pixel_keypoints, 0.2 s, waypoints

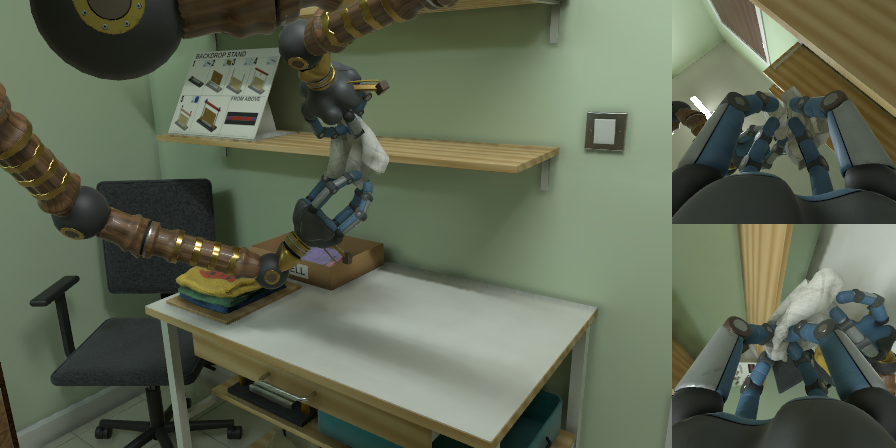R 25 -212 1225, 29 33 90, -78 62 3, 12, tips 0 -18 175, 13 -1 174, 1 14 173, -12 -1 173. L 50 -94 1265, 70 -71 -11, 41 27 87, 28, tips 0 24 178, 24 0 178, 0 -23 178, -23 0 178. Base. Camera 617, -4 -96 -28

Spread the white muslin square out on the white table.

R493306501514347500507355500t500516491i479501486m499479486r520502487 L484493500525440498518431502t500497498i494500497m500506497r506500497 B501501500
